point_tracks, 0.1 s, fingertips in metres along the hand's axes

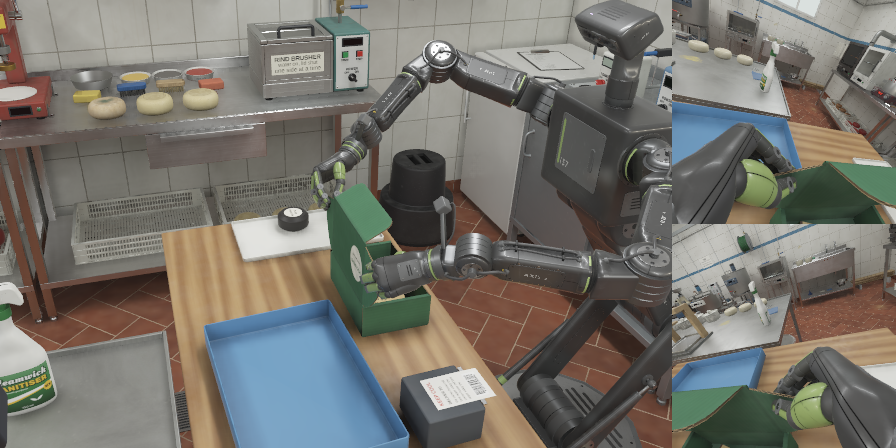R -13 -54 1561, 7 91 -41, -99 3 -10, 0, tips 15 40 125, 20 53 125, 4 55 125, -13 56 122, -28 55 109. L 73 89 1316, -38 13 92, 89 -22 40, 0, tips 15 -38 124, 21 -50 125, 4 -53 125, -13 -55 121, -27 -48 109. Base. Camera 1786, 1 -87 -50
0: (326.2, 155.9, 1.611)
1: (333.8, 200.0, 1.562)
2: (325.4, 200.3, 1.560)
3 thumb: (0.015, 0.040, 0.125)
4 index: (0.020, 0.053, 0.125)
5 middle: (0.004, 0.055, 0.125)
6 ring: (-0.013, 0.056, 0.122)
7 little: (-0.028, 0.055, 0.109)
10: (400.3, 264.0, 1.206)
11: (376.3, 267.0, 1.320)
12: (367.5, 269.5, 1.312)
13 thumb: (0.015, -0.038, 0.124)
14 index: (0.021, -0.050, 0.125)
15 middle: (0.004, -0.053, 0.125)
16 ring: (-0.013, -0.055, 0.121)
17 little: (-0.027, -0.048, 0.109)
base: (0.000, 0.000, 0.000)

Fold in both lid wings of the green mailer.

0: (326.8, 156.0, 1.612)
1: (333.7, 200.0, 1.562)
2: (325.2, 200.2, 1.560)
3 thumb: (0.016, 0.058, 0.117)
4 index: (0.020, 0.045, 0.122)
5 middle: (0.004, 0.051, 0.123)
6 ring: (-0.013, 0.054, 0.121)
7 little: (-0.027, 0.054, 0.109)
10: (400.8, 264.1, 1.207)
11: (376.0, 267.7, 1.320)
12: (367.3, 270.3, 1.312)
13 thumb: (0.017, -0.057, 0.117)
14 index: (0.020, -0.041, 0.122)
15 middle: (0.004, -0.050, 0.123)
16 ring: (-0.013, -0.054, 0.121)
